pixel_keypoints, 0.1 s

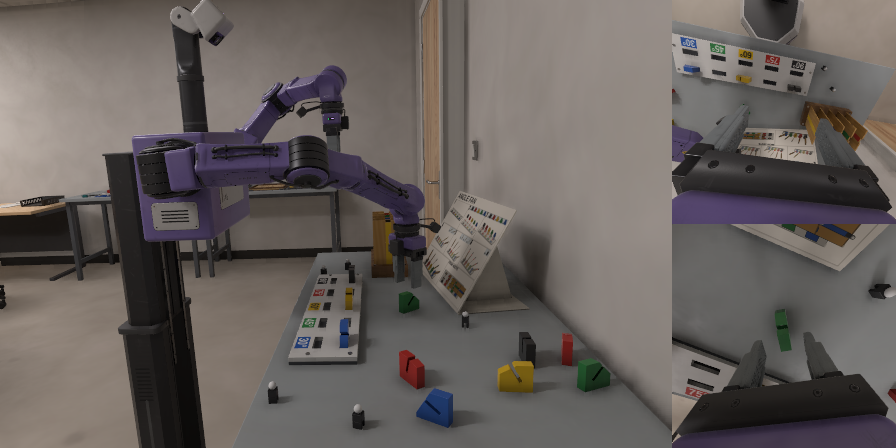R 189 148 1220, 5 98 19, 56 13 -82, 54. L -4 -193 1339, 5 98 19, 7 -19 98, 94. Base. Camera 472, -5 -98 -19

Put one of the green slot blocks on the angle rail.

R569525502562586498578595506 L495336500 B500500500
